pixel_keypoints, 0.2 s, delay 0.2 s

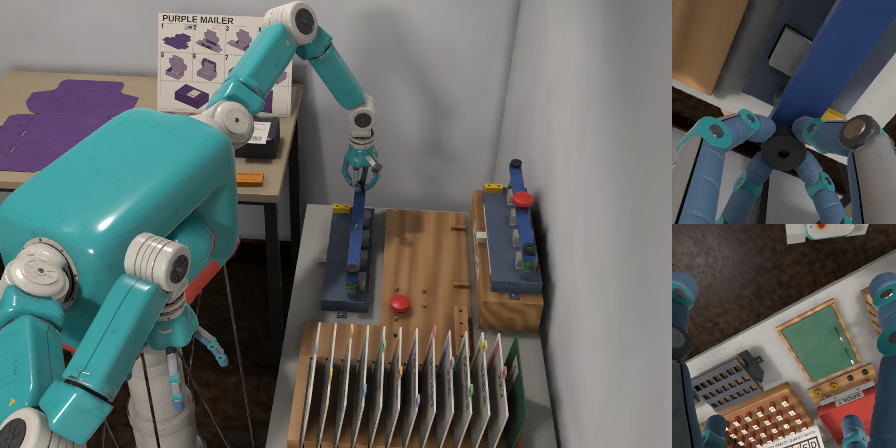R -246 219 1309, -1 78 62, 98 -12 16, 126, tips 0 -73 123, 72 0 123, 0 72 123, -72 0 123. L 62 -101 2183, -1 78 63, -35 59 -73, 21, tips 0 17 122, 17 0 122, 0 -18 122, -18 0 122. Base. Camera 1388, 1 -78 -62

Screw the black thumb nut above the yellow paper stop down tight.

R330627500 L524381500518440505528438495t500488494i481501490m500518491r519501490 B500500500
